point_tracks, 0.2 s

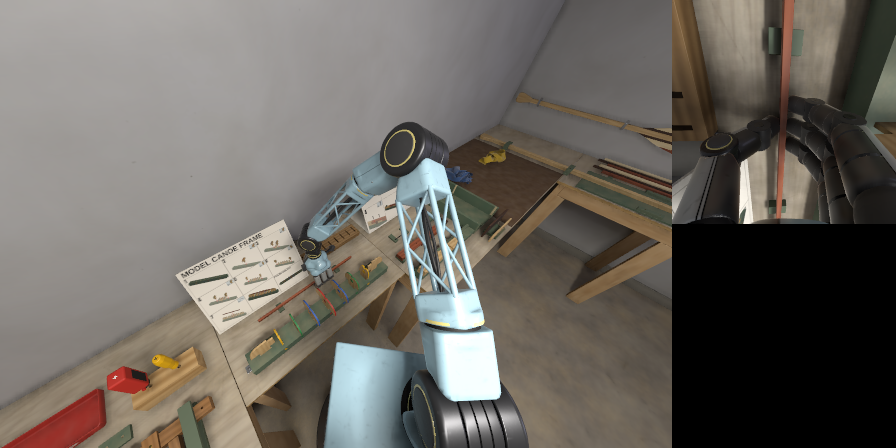R -75 245 1017, 6 71 70, 62 52 -59, 3, tips 0 -16 175, 30 10 178, 0 10 178, -30 11 177. Base. Camera 951, 0 -67 -74
0: (315.1, 261.4, 0.934)
1: (317.0, 275.4, 1.024)
2: (319.9, 278.7, 1.011)
3: (0.000, -0.016, 0.175)
4: (0.030, 0.010, 0.178)
5: (0.000, 0.010, 0.178)
6: (-0.030, 0.011, 0.177)
base: (0.000, 0.000, 0.000)

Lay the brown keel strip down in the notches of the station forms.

0: (314.9, 260.0, 0.926)
1: (317.0, 274.5, 1.016)
2: (319.5, 277.4, 1.004)
3: (0.000, 0.008, 0.162)
4: (0.030, -0.003, 0.172)
5: (0.000, -0.003, 0.172)
6: (-0.030, -0.002, 0.172)
